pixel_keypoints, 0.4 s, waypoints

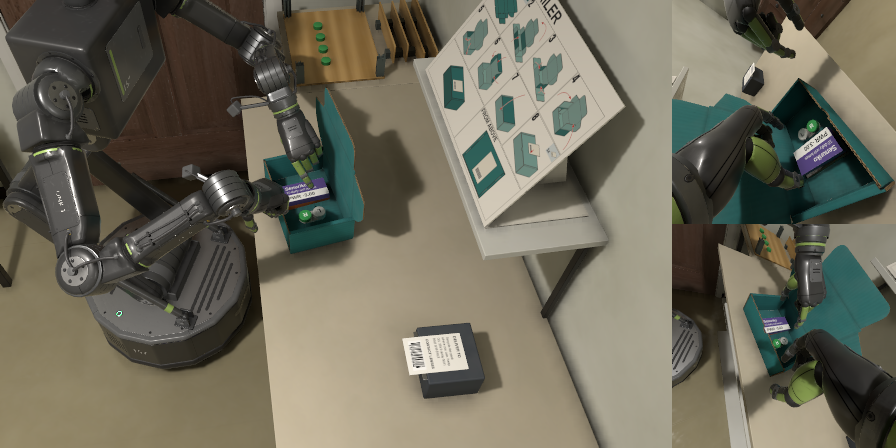R -153 -12 1304, -3 60 80, 54 -66 52, 25, tips 15 19 124, 15 74 125, 6 43 74, -10 40 66, -21 39 60. L -72 -126 1432, 24 52 82, -30 -76 58, 56, tips 15 3 124, 15 -93 126, 6 -44 68, -10 -42 59, -22 -40 53. Base. Camera 1184, 2 -60 -80

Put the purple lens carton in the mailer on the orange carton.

R422432500420498501431480499t500499500i499501500m500500500r500500499l501500499 L455313522463353519469384522t500498500i500499500m500500506r500501505l501502505 B500500500
